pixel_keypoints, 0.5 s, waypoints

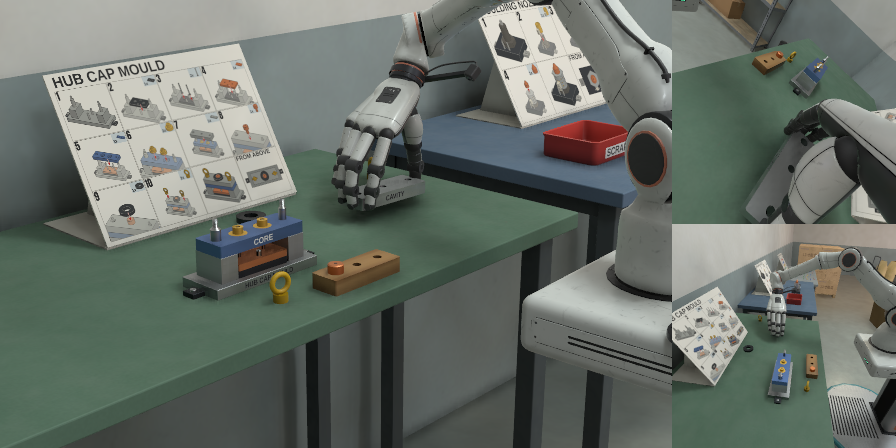R 96 -60 1980, -1 96 29, -57 23 -79, 136, tips 21 -18 173, 31 148 176, 5 161 174, -18 157 170, -39 146 147. Base. Camera 608, -1 -95 -32

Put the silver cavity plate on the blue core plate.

R555330497576417497529444497t492516501i496500499m504480503r503484504l500502499 B500500500
